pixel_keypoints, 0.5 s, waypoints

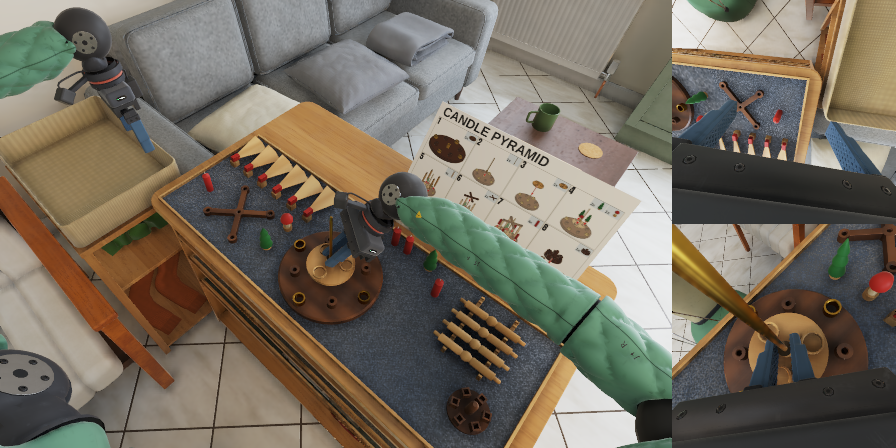R -11 68 855, -64 57 52, -21 -77 60, 16. L -423 -190 874, 11 69 72, -62 -51 59, 110. Camera 1566, 2 -61 -79

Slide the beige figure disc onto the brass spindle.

R533498500495553506493542495 L331338580352391572353433554
